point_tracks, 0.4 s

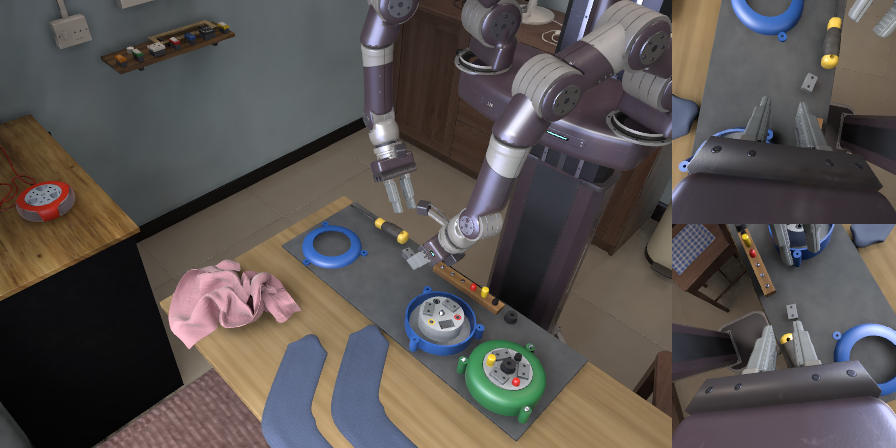R 165 -44 1320, 28 95 12, -89 31 -34, 27. L 191 75 1232, -37 35 86, 73 -46 51, 37. Base. Camera 976, 0 -75 -67
0: (389.8, 156.5, 1.306)
1: (411.5, 201.8, 1.328)
2: (395.1, 207.5, 1.312)
10: (449.3, 238.8, 1.129)
11: (427.9, 250.2, 1.246)
12: (411.6, 262.6, 1.217)
base: (0.000, 0.000, 0.000)

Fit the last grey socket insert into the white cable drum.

10: (437.8, 229.7, 1.185)
11: (424.0, 237.8, 1.306)
12: (404.3, 245.9, 1.285)
